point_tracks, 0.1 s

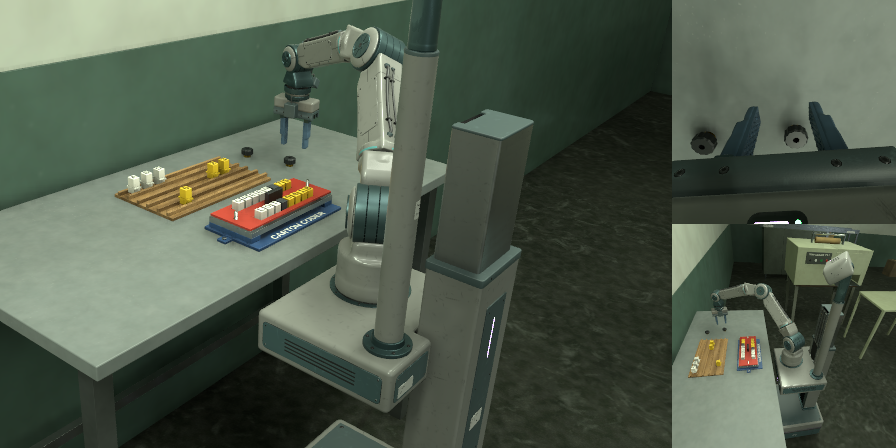R -110 -219 2013, -7 90 43, 92 23 -31, 50. Base. Camera 723, 7 -90 -43
0: (296.1, 96.8, 1.961)
1: (281.8, 138.0, 2.024)
2: (305.8, 143.1, 2.002)
base: (0.000, 0.000, 0.000)

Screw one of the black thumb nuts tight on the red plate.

0: (296.0, 95.9, 1.957)
1: (281.7, 137.3, 2.020)
2: (305.7, 142.4, 1.998)
